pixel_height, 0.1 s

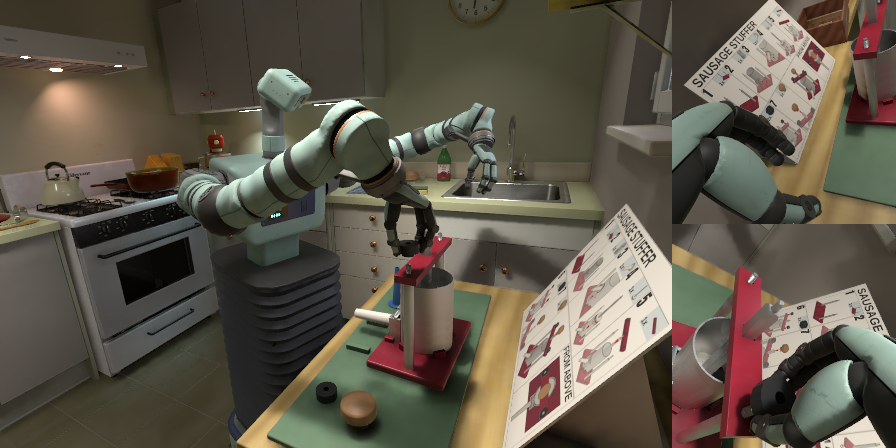R 103 199 540, 0 100 0, 90 0 43, 27, tips 13 18 104, 17 58 105, 3 57 105. L 341 187 910, -33 94 -9, -27 0 96, 39, tips 13 -13 104, 18 -65 106, 4 -65 105. Base. Camera 448, -2 28 96, 100 6 0

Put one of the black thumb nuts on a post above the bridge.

R408250242499500500485t501518496i499488497m500495498 L474186261500500500501t500500500i500499500m500499500 B500500500
